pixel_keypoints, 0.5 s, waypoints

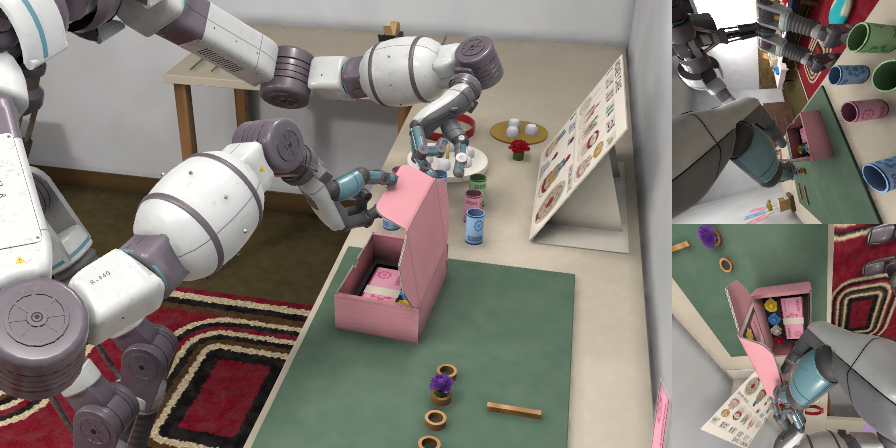R 83 -52 1429, 85 -20 50, -13 83 55, 13, tips 21 35 153, 23 81 155, 9 55 93. L 205 -102 1616, 16 90 -42, 98 -10 15, 17, tips 22 -32 153, 23 -84 155, 9 -54 93. Base. Camera 900, -2 -87 -50

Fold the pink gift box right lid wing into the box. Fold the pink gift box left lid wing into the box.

R447473473514448474508474478t500498500i499503499m500499500 L594338500614417500598419500t500500500i500500500m499500500 B500500500
